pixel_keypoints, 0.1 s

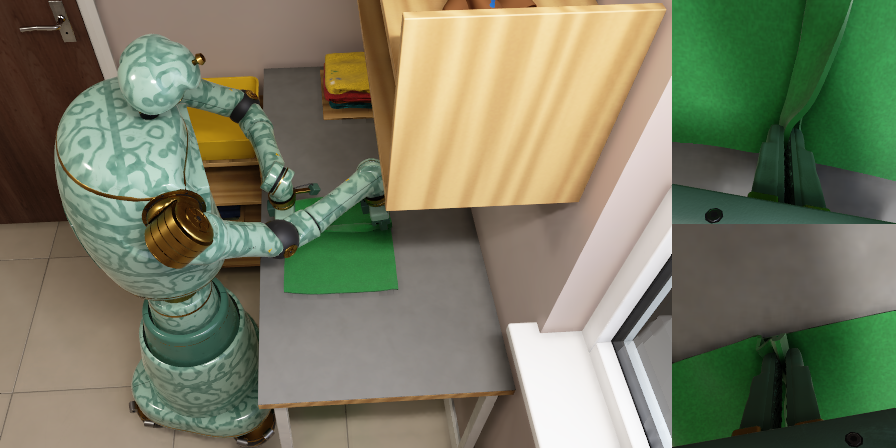R 130 0 1747, 20 57 80, 5 81 -59, 6. L -122 9 1739, 11 56 82, 5 82 -57, 3. Base. Camera 2193, 0 -62 -78

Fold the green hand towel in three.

R540459500546491502546506499 L447464501455507502455500500 B500500500
